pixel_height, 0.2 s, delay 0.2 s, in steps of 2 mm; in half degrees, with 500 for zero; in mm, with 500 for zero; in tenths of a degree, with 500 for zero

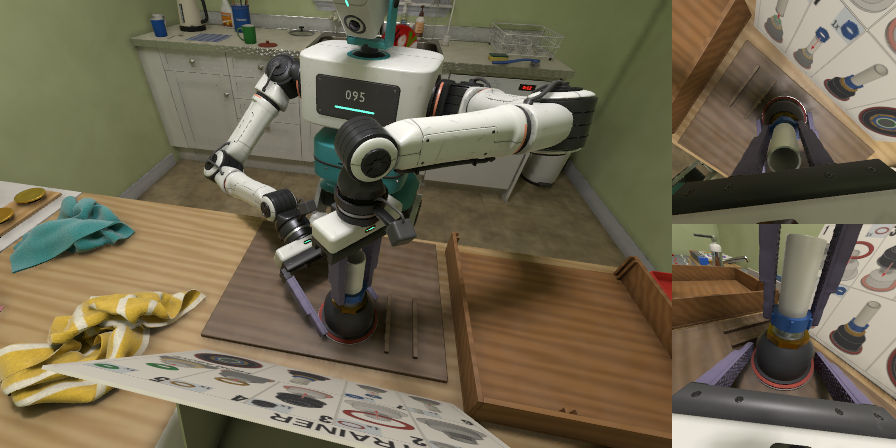R 35 511 336, 56 41 -72, -79 0 -61, 112. L 39 430 331, 0 100 0, -79 0 -62, 51. Base. Camera 1357, 2 66 75, 100 -3 0

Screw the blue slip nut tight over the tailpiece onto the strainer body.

R346311422501500501491 L350287463500596500490 B500500500
